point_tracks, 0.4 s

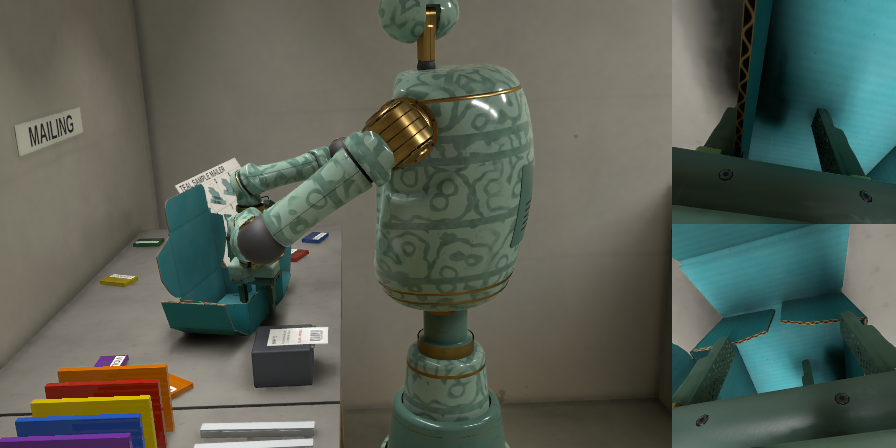R -205 100 1765, 3 96 26, 97 3 -24, 97. L -183 197 1681, 7 91 42, -97 -4 25, 55. Base. Camera 634, -5 -96 -26
0: (249.9, 216.4, 1.734)
1: (230.9, 261.9, 1.780)
2: (275.2, 264.1, 1.751)
10: (252.2, 261.2, 1.631)
11: (243.3, 304.8, 1.690)
12: (273.0, 306.9, 1.672)
base: (0.000, 0.000, 0.000)

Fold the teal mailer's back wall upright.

0: (250.8, 221.6, 1.738)
1: (232.9, 266.9, 1.784)
2: (275.6, 268.9, 1.756)
10: (250.7, 266.2, 1.636)
11: (243.4, 309.9, 1.695)
12: (273.2, 311.3, 1.675)
